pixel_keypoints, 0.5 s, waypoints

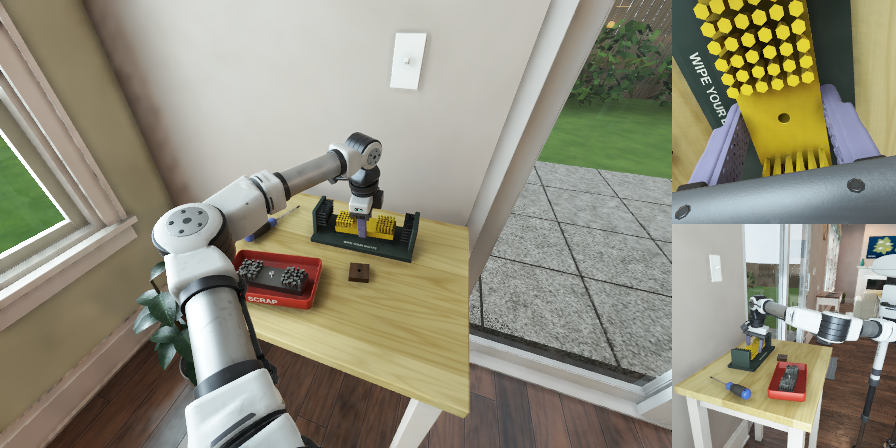R 79 2 734, 10 70 71, 30 -70 65, 51. Base. Head -14 38. Camera 503, 0 -78 -62

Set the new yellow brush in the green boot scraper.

R525452509524515513529491504 B500500500 E501500
